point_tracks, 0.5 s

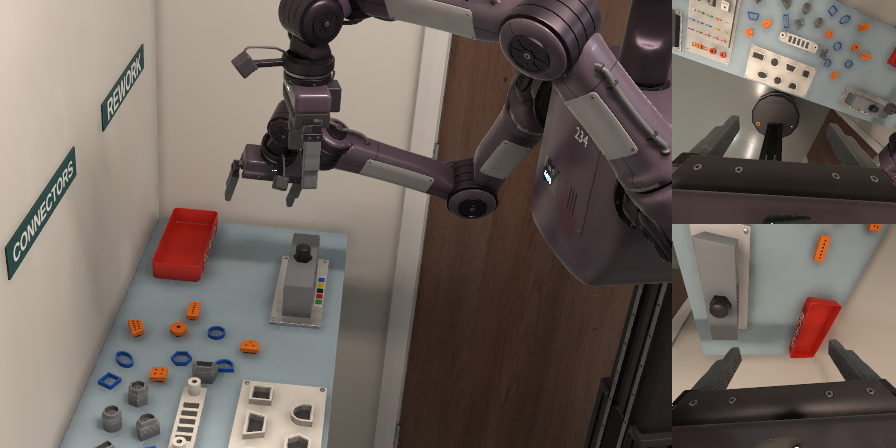R -145 -53 1871, -31 60 74, -94 -9 -32, 110. L -47 -90 1364, -7 86 50, -19 -51 84, 110. Base. Camera 1138, 7 -86 -51
0: (275.6, 154.5, 1.783)
1: (291.5, 198.7, 1.892)
2: (225.5, 192.1, 1.850)
10: (306.2, 77.8, 1.304)
11: (294.3, 138.2, 1.419)
12: (309.0, 180.6, 1.310)
base: (0.000, 0.000, 0.000)

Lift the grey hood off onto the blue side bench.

0: (282.0, 181.9, 1.771)
1: (311.5, 236.6, 1.848)
2: (242.4, 236.2, 1.825)
10: (306.4, 77.9, 1.304)
11: (294.4, 138.2, 1.419)
12: (309.1, 180.7, 1.310)
